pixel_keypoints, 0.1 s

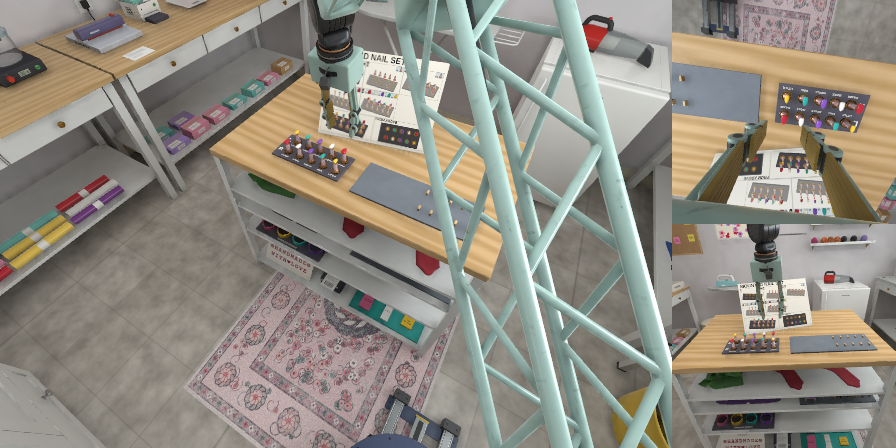R 18 -310 983, 8 47 88, -86 -42 31, 67. Camera 778, 0 -60 -80

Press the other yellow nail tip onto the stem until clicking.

R502298496523356489488338503
